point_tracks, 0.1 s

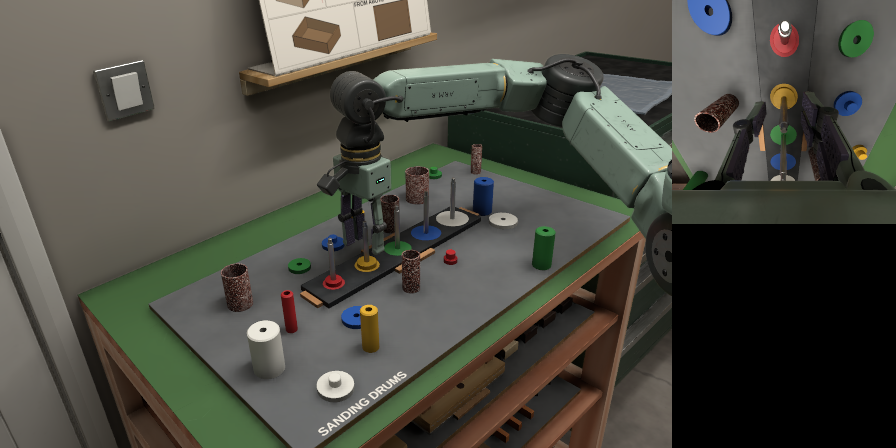R 51 23 991, 8 87 48, -65 -32 69, 46. Base. Camera 579, -7 -87 -48
0: (361.0, 172.5, 0.933)
1: (378.2, 243.2, 0.968)
2: (351.8, 230.1, 1.013)
base: (0.000, 0.000, 0.000)

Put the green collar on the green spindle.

0: (353.0, 145.2, 0.912)
1: (372.8, 219.3, 0.944)
2: (342.7, 205.4, 0.996)
